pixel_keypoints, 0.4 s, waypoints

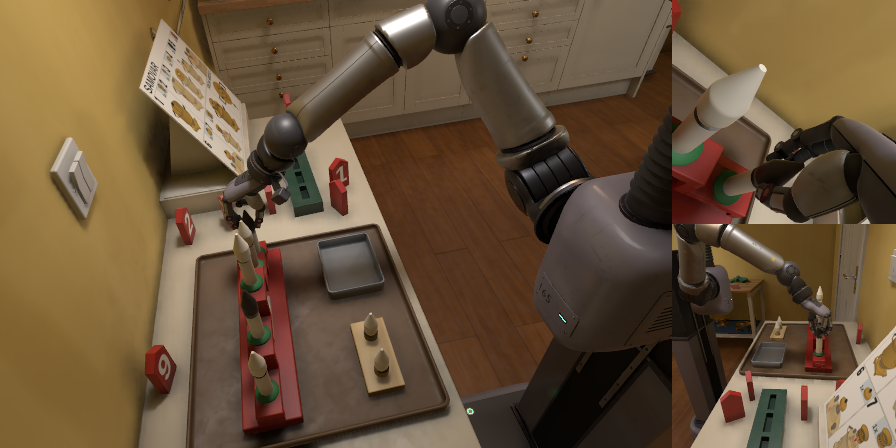R -162 -2 788, 7 72 69, -99 -1 11, 15, tips 13 25 104, 21 54 106, 5 51 105, -8 34 50. Base. Camera 666, -6 -73 -68

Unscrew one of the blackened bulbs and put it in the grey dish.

R397418501416491511408501492t501511496i498489496m500494498r500501498 B499500500
